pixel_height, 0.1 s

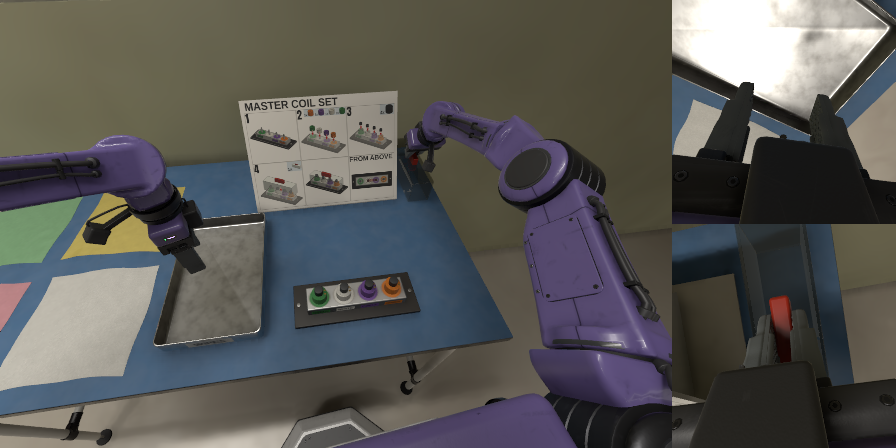R 235 509 715, -8 83 56, 99 0 14, 16. L -274 440 294, 0 100 0, 46 0 -89, 51. Base. Head -12 50. Camera 603, 0 77 64, 100 0 0

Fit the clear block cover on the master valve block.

R411151093500500500497 L192253162
